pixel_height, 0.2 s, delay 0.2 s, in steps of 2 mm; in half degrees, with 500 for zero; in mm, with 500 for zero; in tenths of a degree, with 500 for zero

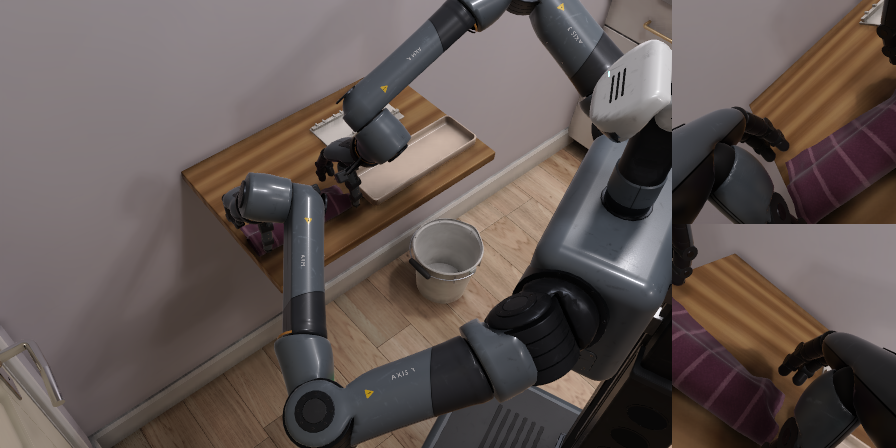R -5 988 895, 1 100 -2, -60 2 80, 78, tips 17 0 123, 28 93 125, 6 94 125, -13 40 67. L -164 987 791, 0 100 -1, 53 -1 -85, 78, tips 17 1 124, 28 -94 125, 6 -94 125, -13 -40 67. Base. Camera 1887, -1 78 63, 100 1 0

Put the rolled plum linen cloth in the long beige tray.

R340186450500500500500t500499500i500500500m500500500r500500499 L255228450500500500499t500501500i500500500m500500499r500500500 B500500500
